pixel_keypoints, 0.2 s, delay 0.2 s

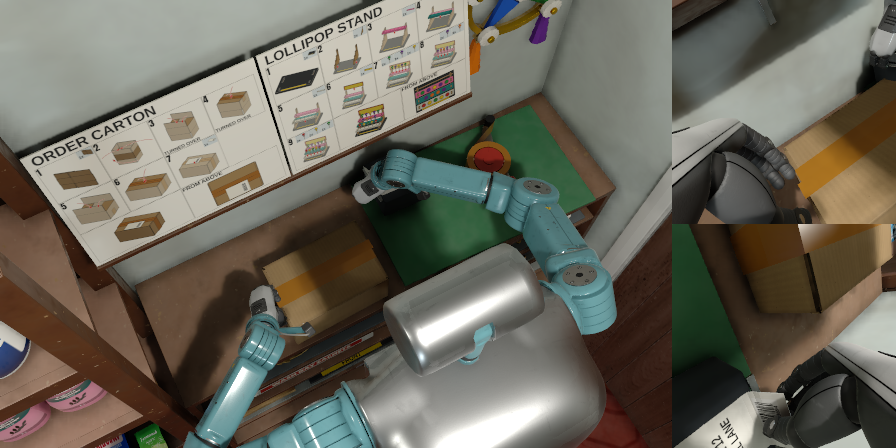R 88 -99 1753, 14 -27 95, -79 55 27, 4, tips 15 38 125, 21 62 125, 4 52 126. L -123 182 1559, 24 26 94, 43 84 -34, 32, tips 15 -23 124, 21 -70 125, 4 -70 125. Base. Camera 1648, -5 -43 -90

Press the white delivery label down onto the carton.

R530453498538433499532439497t501510496i500493498m500496498 Lt500501500i500500500m500500500 B500500500
